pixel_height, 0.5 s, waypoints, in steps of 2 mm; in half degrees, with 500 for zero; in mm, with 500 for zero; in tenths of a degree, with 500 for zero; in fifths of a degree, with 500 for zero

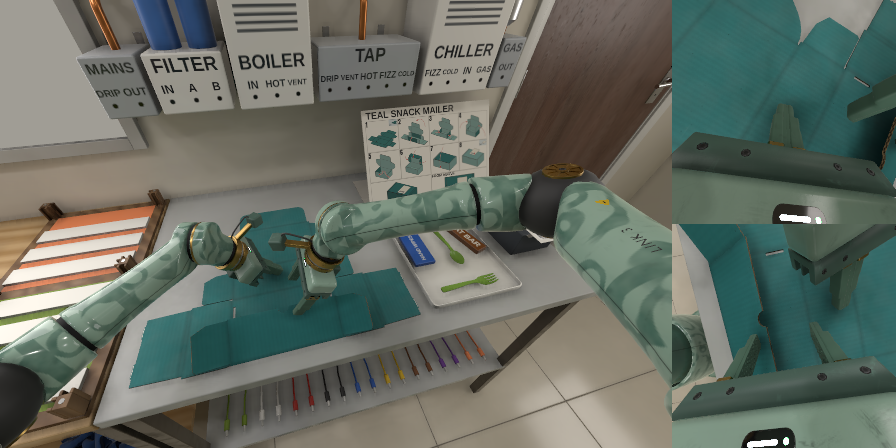R -82 480 320, -45 90 0, -24 -12 96, 69. L -145 516 408, 50 79 34, 55 1 -83, 0. Base. Head -14 42. Camera 1314, 0 67 74, 100 0 0

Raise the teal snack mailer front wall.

R297295409502500499501 L276271396498500501501 B500500500
